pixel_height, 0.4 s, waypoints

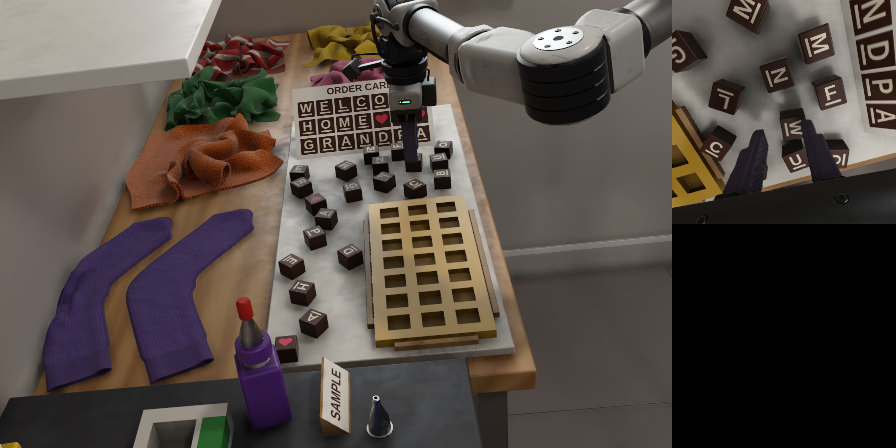R 44 615 1165, 0 100 0, 11 0 99, 34. Camera 671, -7 54 84, 99 12 0

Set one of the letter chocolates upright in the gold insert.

R411145055500504500500
